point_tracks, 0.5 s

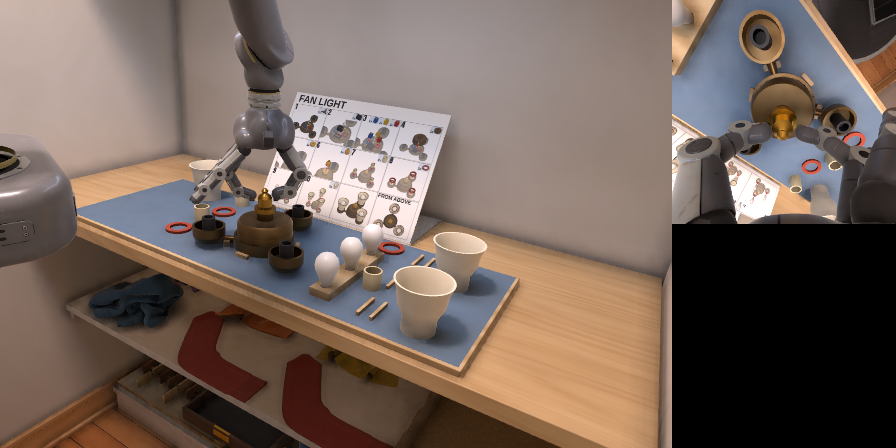R -140 -50 964, -6 92 38, -99 1 -17, 28, tips 0 -27 158, 30 124 157, 0 24 161, -30 122 159. Base. Camera 440, 6 -92 -38
0: (263.3, 136.1, 0.918)
1: (275.4, 197.1, 0.968)
2: (250.6, 197.1, 0.960)
3: (0.000, -0.027, 0.158)
4: (0.030, 0.124, 0.157)
5: (0.000, 0.024, 0.161)
6: (-0.030, 0.122, 0.159)
base: (0.000, 0.000, 0.000)

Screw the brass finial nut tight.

0: (263.5, 136.0, 0.918)
1: (270.1, 197.1, 0.966)
2: (256.3, 197.1, 0.961)
3: (0.000, -0.023, 0.157)
4: (0.030, 0.125, 0.157)
5: (0.000, 0.017, 0.159)
6: (-0.030, 0.125, 0.158)
